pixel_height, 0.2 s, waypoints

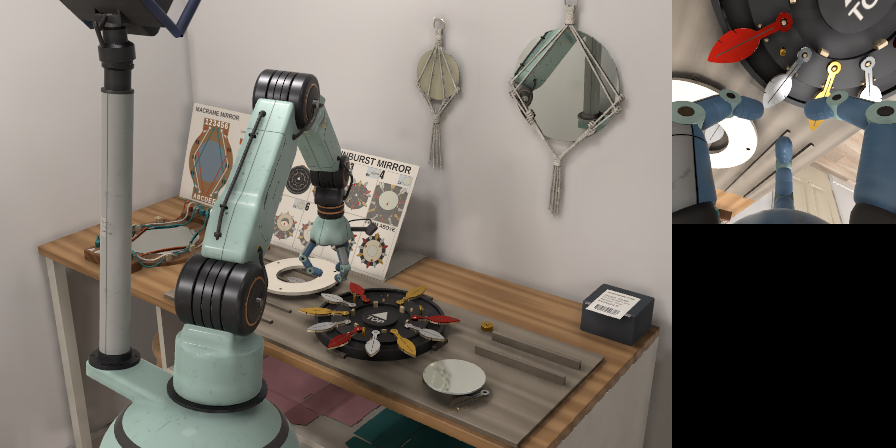R -22 847 1748, 0 100 0, -53 0 -85, 42, tips 0 -29 132, 25 15 132, -25 14 133. Base. Camera 950, -1 38 92, 100 2 0

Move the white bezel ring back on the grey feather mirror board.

R331272110500500500501t500500500i500499500m500500500
